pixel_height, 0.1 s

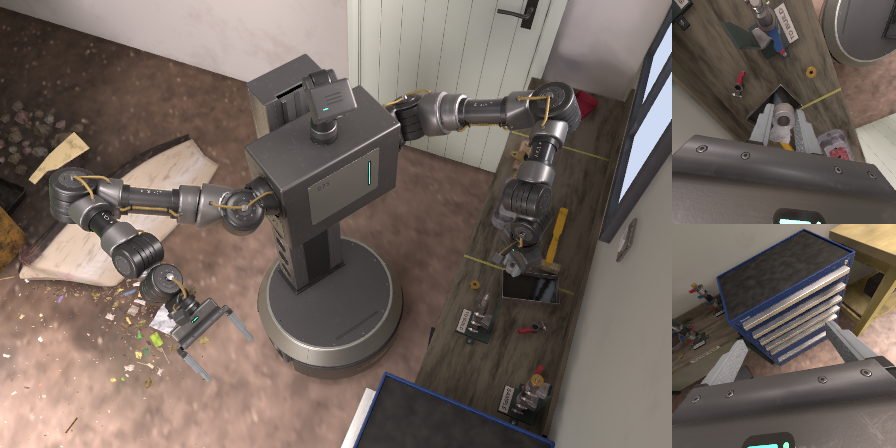R -278 1227 463, 64 53 -56, -69 6 -72, 110. L 405 1366 745, 0 100 0, -39 0 92, 28. Base. Camera 1560, -3 84 54, 100 4 0

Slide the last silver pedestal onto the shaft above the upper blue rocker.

R226355334 L509268208500519500494 B500500500
